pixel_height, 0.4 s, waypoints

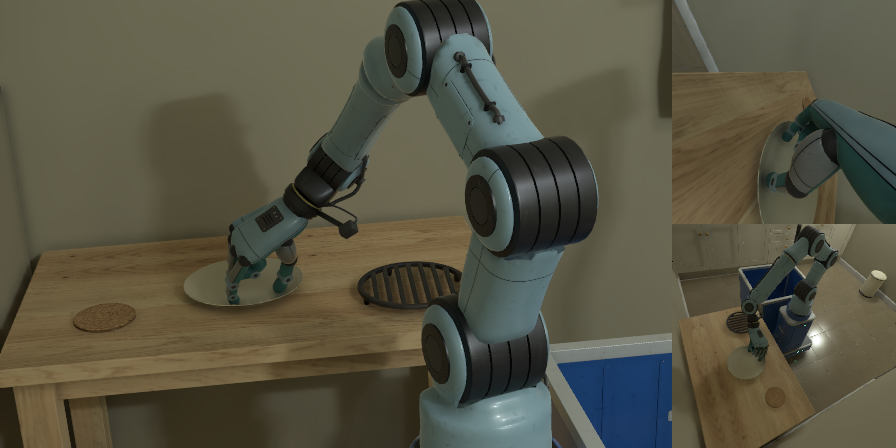R -171 737 1659, -19 91 36, -89 0 -46, 38, tips 18 17 148, 17 94 150, 8 51 89, -12 47 79, -25 47 71. Camera 761, -2 35 93, 100 6 0

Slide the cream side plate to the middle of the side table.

R272305022497500499501t503499501i501500499m500500499r500500500l500500500
